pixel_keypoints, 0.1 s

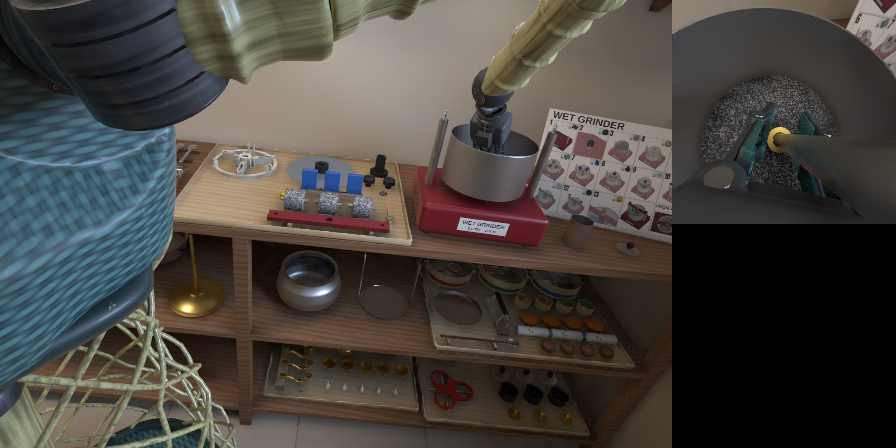R 389 -167 1082, 25 54 81, 81 34 -47, 30. Base. Camera 581, 10 -84 -54

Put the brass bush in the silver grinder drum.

R651358505645406498653408511 B500500500
